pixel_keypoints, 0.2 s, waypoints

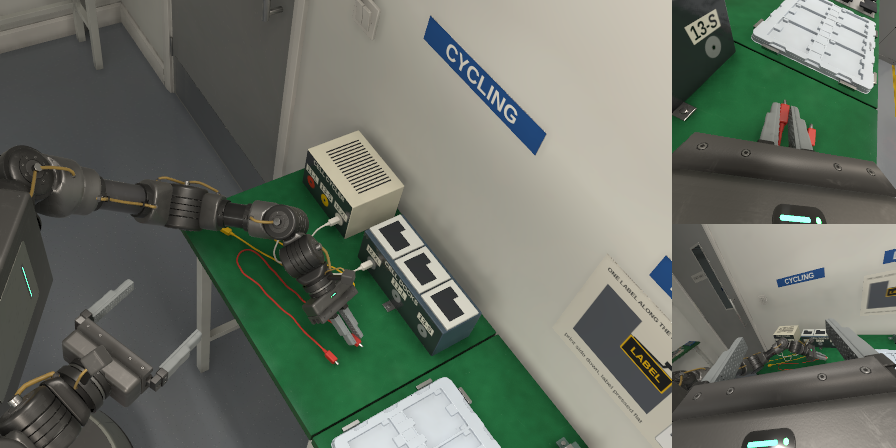R -240 123 1045, 54 -57 62, 81 55 -21, 110. L 37 240 1647, 52 83 19, -66 54 -53, 13. Base. Camera 1486, 14 -60 -79

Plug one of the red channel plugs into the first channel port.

R259724500 L476568494507636501512626497 B500500500
